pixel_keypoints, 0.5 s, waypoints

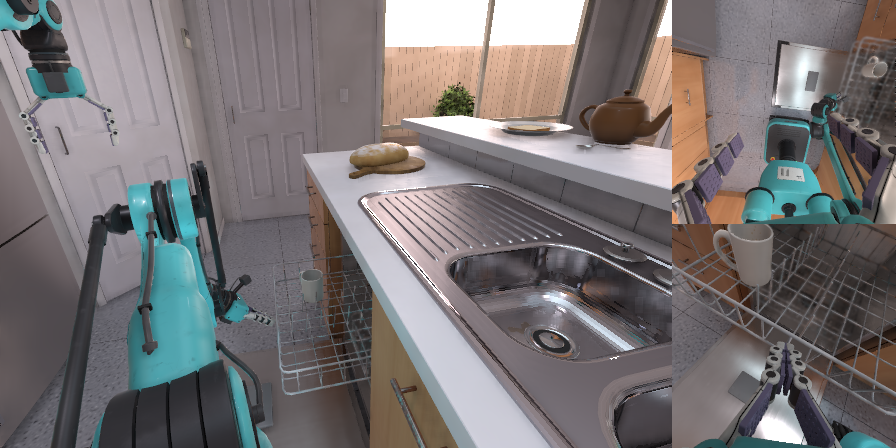R -205 295 999, 61 48 63, 54 33 -77, 0. L -560 -165 718, 4 91 40, 85 -24 47, 116. Camera 1240, -3 -91 -40

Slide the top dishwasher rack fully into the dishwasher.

R449613524473628526478636519 L226299500
